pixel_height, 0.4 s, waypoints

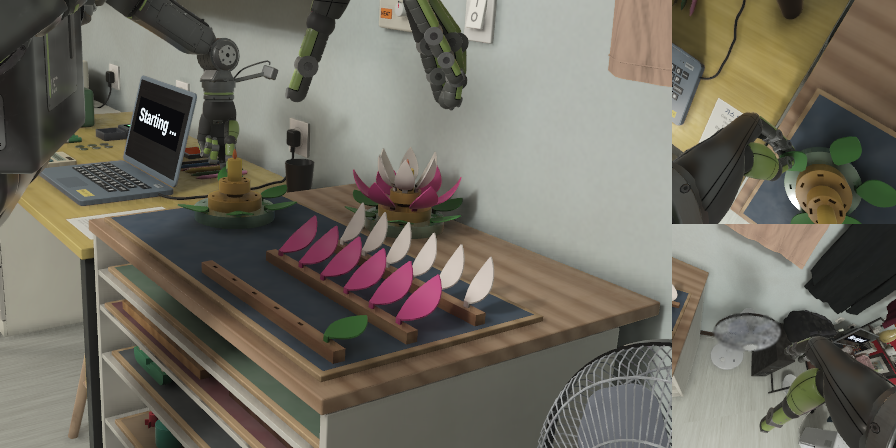R 32 106 712, 0 100 -1, 100 0 8, 96, tips 15 -12 123, 21 106 124, 4 106 125, -13 107 122, -28 104 102. L -192 420 1693, 15 71 -69, 15 -70 -70, 0, tips 16 -39 124, 24 -51 126, 7 -51 125, -10 -43 56, -22 -42 51. Base. Camera 493, 1 29 96, 100 -4 0

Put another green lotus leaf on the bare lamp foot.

R371088387501500501500 L227173065504500501500t503482493i498507497m499508496r501501500l501501501 B500500500
